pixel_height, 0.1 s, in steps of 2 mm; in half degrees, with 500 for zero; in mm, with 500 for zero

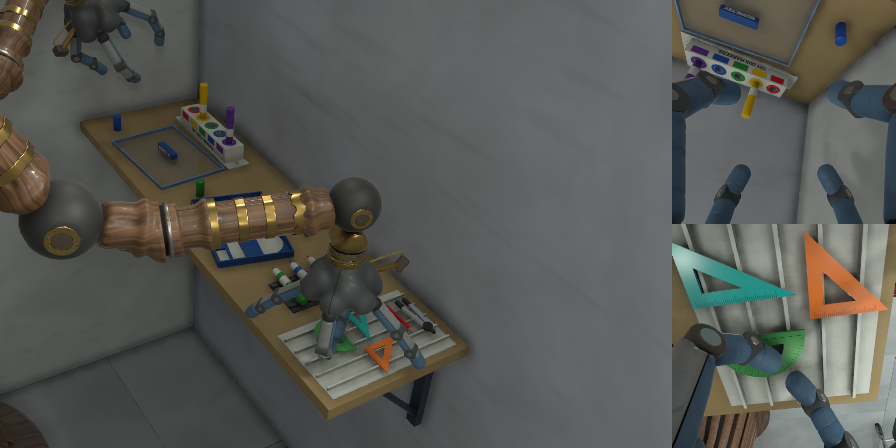R 103 990 1067, -1 100 0, -30 0 -95, 13, tips 0 -17 163, 146 0 157, 0 16 163, -146 0 157. L -350 796 1692, 43 81 40, -85 51 -13, 115, tips 0 67 179, 67 0 179, 0 -67 179, -67 0 179. Camera 1770, 6 57 82, 99 -11 0

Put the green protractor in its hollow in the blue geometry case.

R331345387500500500499t500501499i500500501m500500500r500500501 L128052487500500500501t500500500i500500500m500500500r500500500
